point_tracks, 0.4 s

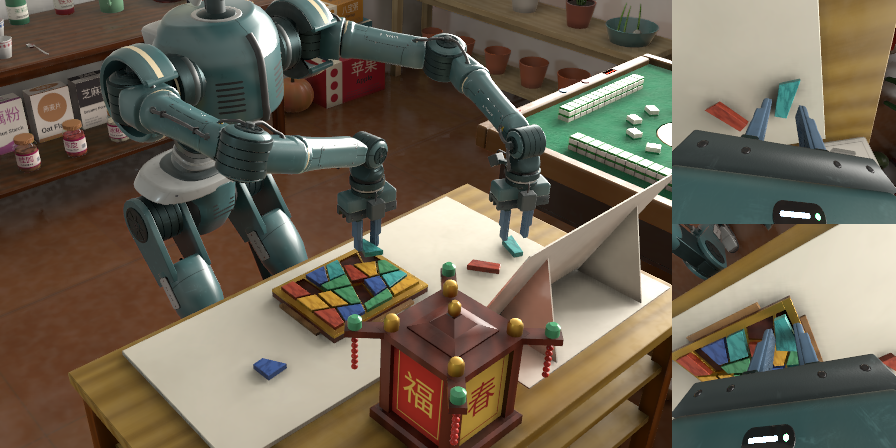R 62 36 1691, 1 85 53, 88 -26 40, 27. L 371 17 1729, 0 85 53, 97 -13 21, 35. Base. Camera 991, -1 -85 -53
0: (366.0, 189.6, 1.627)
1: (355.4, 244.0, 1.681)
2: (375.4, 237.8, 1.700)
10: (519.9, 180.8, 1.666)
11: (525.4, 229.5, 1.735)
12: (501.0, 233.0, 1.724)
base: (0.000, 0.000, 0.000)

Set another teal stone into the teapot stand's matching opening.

0: (366.1, 189.6, 1.627)
1: (356.1, 243.4, 1.683)
2: (374.2, 237.9, 1.700)
10: (520.2, 181.0, 1.665)
11: (526.1, 229.5, 1.735)
12: (501.6, 233.3, 1.723)
